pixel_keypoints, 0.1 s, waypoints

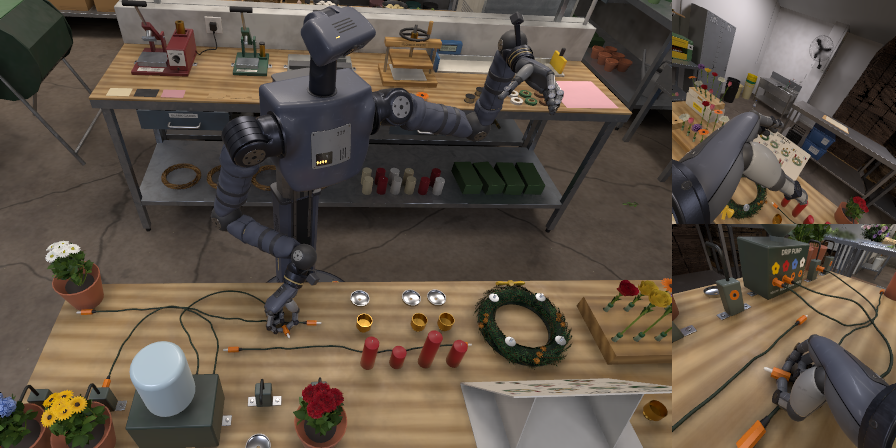R -146 307 1255, 16 93 32, -89 28 -36, 2, tips 19 34 107, 18 58 109, 7 44 68, -10 40 61, -21 39 55. L 462 -301 1060, -48 82 -30, -81 -30 50, 96, tips 15 12 123, 21 -106 124, 4 -106 125, -13 -107 122, -28 -104 102. Base. Camera 1114, 7 -70 -71

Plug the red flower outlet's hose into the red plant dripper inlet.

R440603500451657499447659501t500513493i503486492m500500498r500500499l500500499 L706260500 B500500501
